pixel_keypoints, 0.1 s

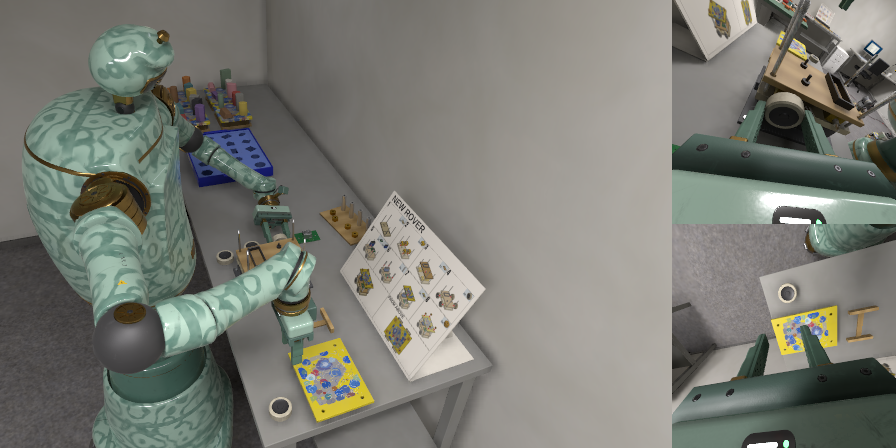R -87 246 979, -5 81 58, -39 -55 73, 45. L -173 50 1497, 29 79 -54, -87 -2 -49, 50. Base. Camera 1008, 6 -80 -59

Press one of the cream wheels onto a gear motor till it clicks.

R455619500 L434478500433524502451524498 B500500500
